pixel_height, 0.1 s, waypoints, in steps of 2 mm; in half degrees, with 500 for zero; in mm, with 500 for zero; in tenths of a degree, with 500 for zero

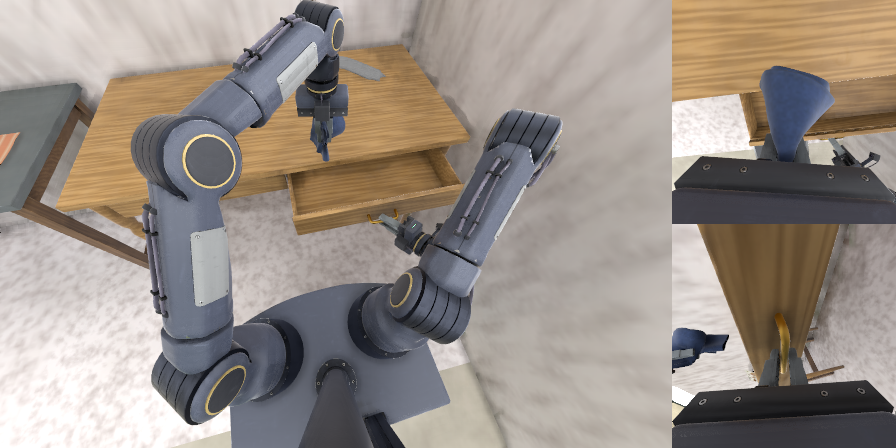R 150 627 355, -67 25 70, 16 97 -20, 12. L -30 407 478, 0 100 0, 100 0 1, 13. Base. Camera 1344, 0 88 48, 100 0 0

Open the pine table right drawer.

R385225358501500498488 L336140465500502500494 B500500500
